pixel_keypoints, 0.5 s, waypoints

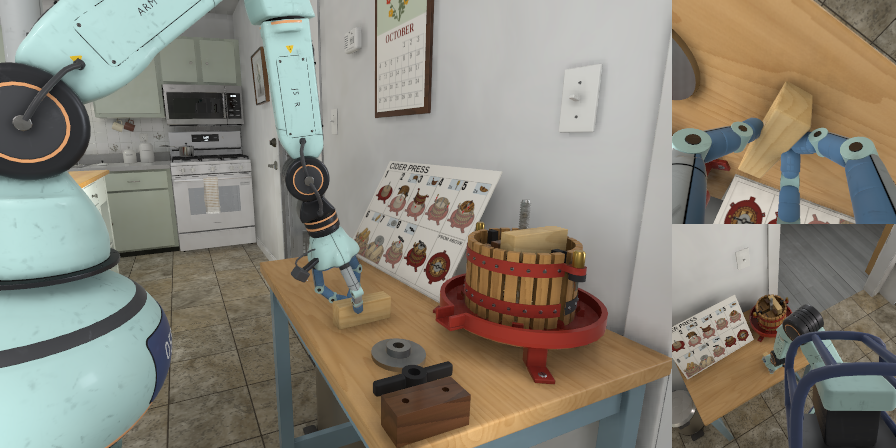R 27 144 746, 32 89 33, -38 -20 90, 21, tips 0 -29 146, 8 11 141, -7 11 141. Base. Camera 351, -2 -97 -22

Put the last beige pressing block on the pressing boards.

R494508491516597501511590483t500523490i501483496m499483496 B501500500
